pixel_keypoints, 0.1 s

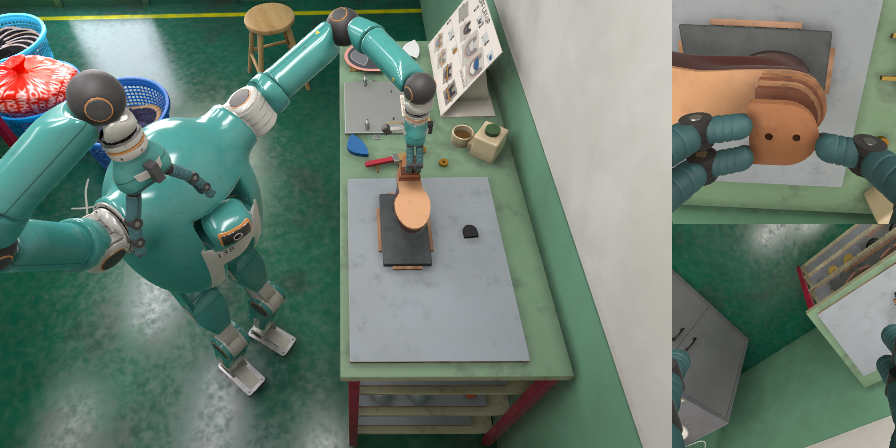R -271 -12 820, 19 66 73, 57 -68 46, 126, tips 0 -75 146, 12 74 147, -12 74 147. L 199 -167 1309, 3 60 80, 1 -80 60, 38, tips 0 28 130, 12 -27 131, -12 -27 131. Base. Camera 1225, -2 -58 -81

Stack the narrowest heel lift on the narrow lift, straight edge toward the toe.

R303408500 L578356503573398500574416506t500487494i500510496m500511495 B500500500
